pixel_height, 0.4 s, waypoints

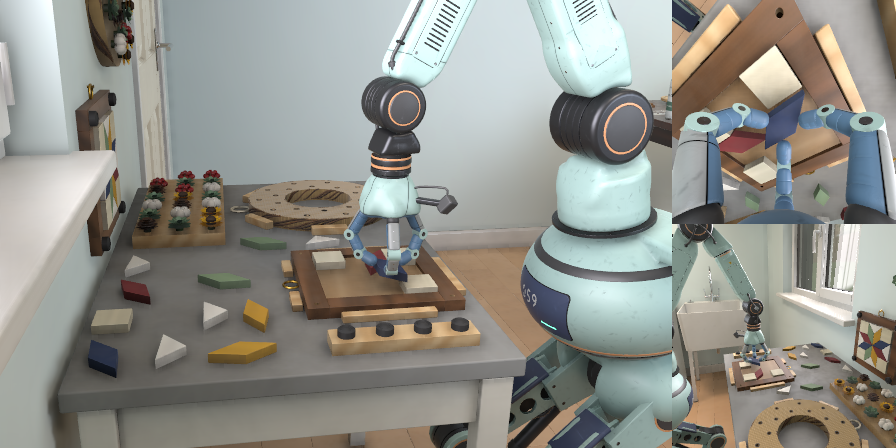R 85 399 984, 0 100 0, -84 1 -55, 37, tips 0 -27 133, 23 13 133, -23 13 133. Base. Camera 443, 0 32 95, 100 -1 0

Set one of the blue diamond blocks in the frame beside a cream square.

R385270039500502504485t500504498i498497499m501497499 B500500500
